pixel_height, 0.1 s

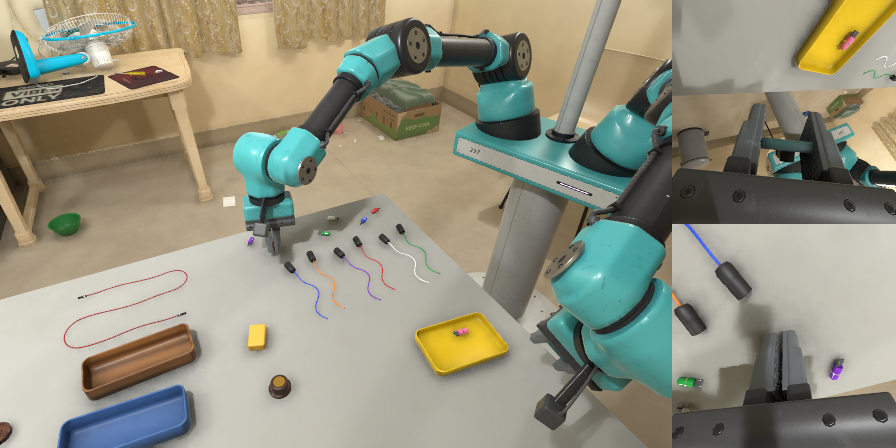R -137 544 657, 2 100 -9, -98 0 -21, 4. L 295 475 347, -2 82 57, -59 -47 66, 33. Camera 573, -1 60 80, 100 1 0

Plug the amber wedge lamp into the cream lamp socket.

R272242027500500500511 L556345097500500500467
